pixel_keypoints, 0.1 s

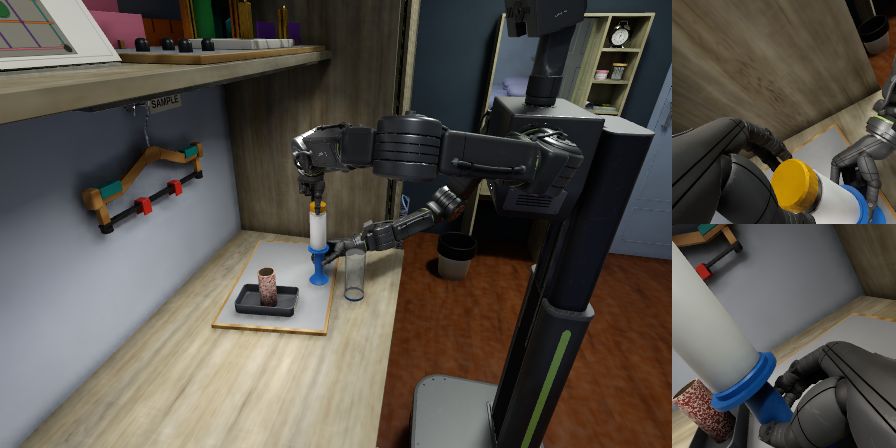R -48 101 1038, -60 57 -56, -78 -28 55, 18, tips 13 21 105, 20 52 105, 6 52 105, -9 36 47, -18 35 43. L -49 -47 956, -1 90 43, 8 43 -90, 48, tips 13 -9 105, 20 -70 105, 5 -69 105, -9 -34 50, -18 -34 45. Base. Camera 634, 1 -89 -45

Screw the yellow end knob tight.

R507515500485555505479551497t499528489i497484493m499487494r500500500l500500500 L480403498489478503474463498t500500500i500500500m500500500r500500504l501501502 B500500500
